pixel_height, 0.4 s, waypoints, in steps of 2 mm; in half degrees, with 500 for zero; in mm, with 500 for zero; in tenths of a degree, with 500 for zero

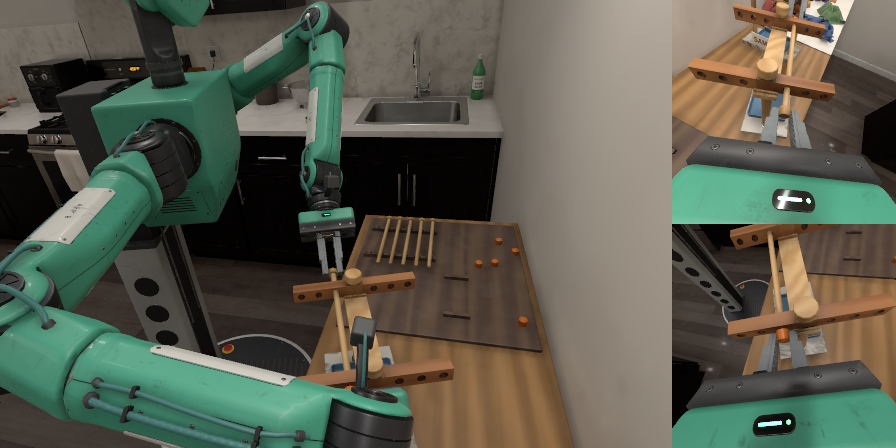R -15 472 341, -7 70 71, 100 0 9, 17. L -43 472 632, 8 55 -83, -100 -1 -10, 17. Base. Camera 1504, -4 51 86, 100 8 0

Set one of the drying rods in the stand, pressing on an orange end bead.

R351400516500500500483 L332271516500500500483 B500500500
